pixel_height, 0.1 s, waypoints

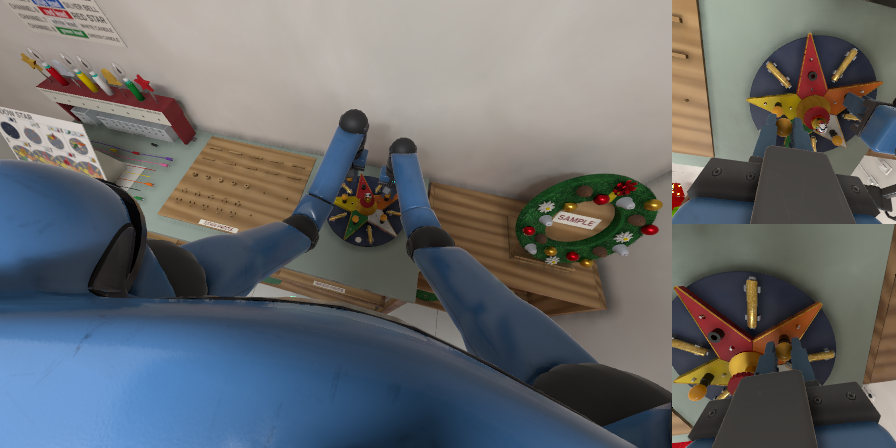R 199 747 507, 0 100 -1, 96 -1 -26, 22. L 49 655 515, 1 100 2, 97 0 -26, 22. Base. Camera 811, 0 89 45, 100 0 0

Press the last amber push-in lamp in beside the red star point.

R387193065501500500515 L349176156501499499478 B500500500
